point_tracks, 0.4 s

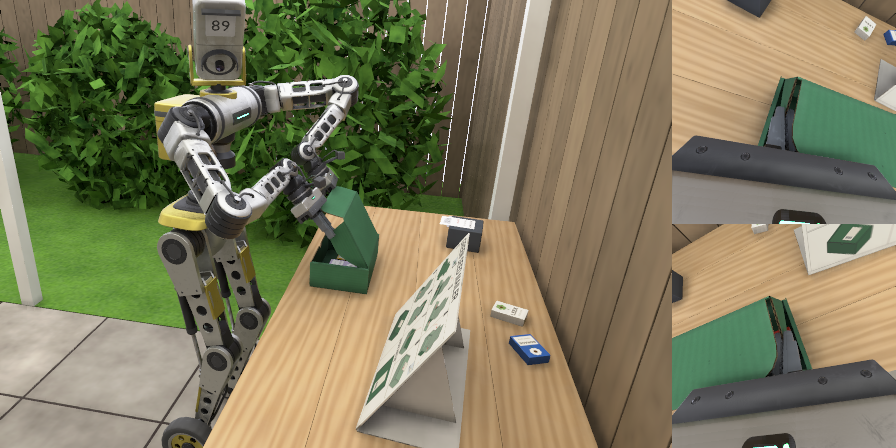R -14 24 1419, 61 78 16, -33 42 -85, 2. L 31 -58 1612, 62 75 21, -8 33 -94, 2. Base. Camera 749, 5 -92 -39
0: (302.9, 197.4, 1.400)
1: (331.2, 230.1, 1.428)
2: (328.5, 233.6, 1.410)
10: (320.7, 174.8, 1.587)
11: (344.7, 205.6, 1.602)
12: (345.1, 203.5, 1.622)
base: (0.000, 0.000, 0.000)

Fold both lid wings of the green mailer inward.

0: (282.1, 227.0, 1.449)
1: (320.4, 246.3, 1.454)
2: (318.1, 250.0, 1.437)
10: (301.5, 202.3, 1.636)
11: (334.6, 221.0, 1.630)
12: (335.4, 219.2, 1.649)
